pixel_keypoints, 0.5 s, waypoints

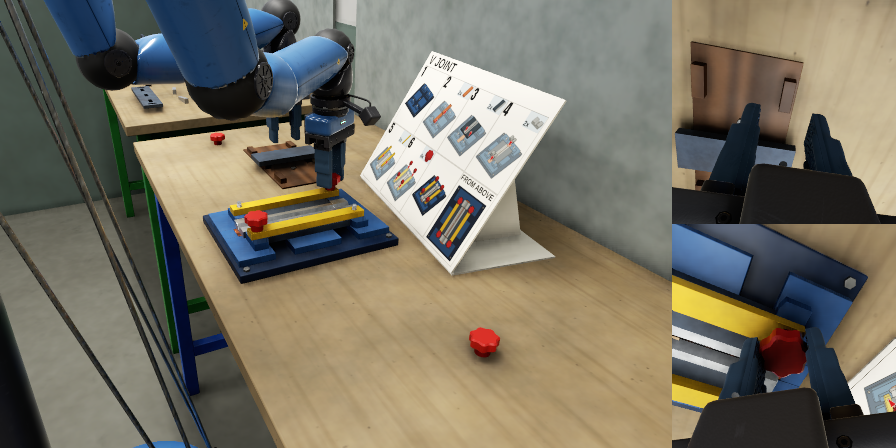R -10 -87 1001, 0 89 45, 49 -39 78, 34. L -106 -184 1112, -1 89 45, -90 20 -40, 37. Base. Camera 1303, 1 -89 -45

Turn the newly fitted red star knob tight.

R494334501482428524506430478 L446277500 B500500500
